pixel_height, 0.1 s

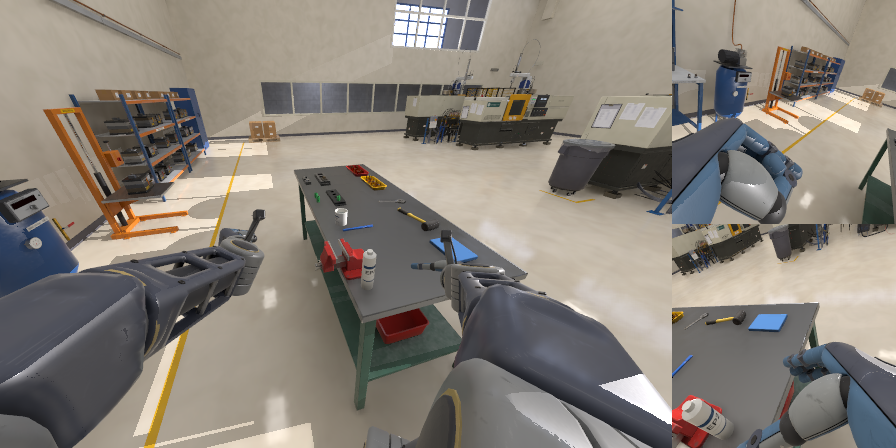R 237 371 434, -41 50 76, 91 26 32, 81, tips 13 -10 103, 18 89 104, 3 90 105, -11 90 102. L -219 308 483, 24 43 87, 96 5 -29, 0, tips 18 -38 68, 15 -38 104, 5 -37 62, -9 -34 55. Camera 723, 0 50 87, 100 0 0

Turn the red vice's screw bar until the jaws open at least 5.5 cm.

R428271331 L251240394t500500500i500500500m500500500r500501501
